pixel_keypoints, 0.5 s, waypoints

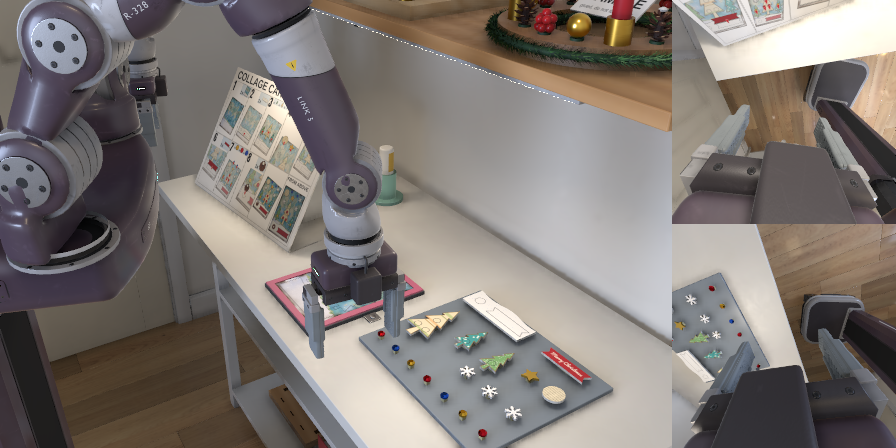R 24 140 868, 2 87 49, -93 20 -31, 94. L -388 -193 1427, 3 88 48, 17 46 -87, 94. Base. Camera 1495, -3 -88 -48

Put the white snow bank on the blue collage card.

R518543500 L306278500 B527492646
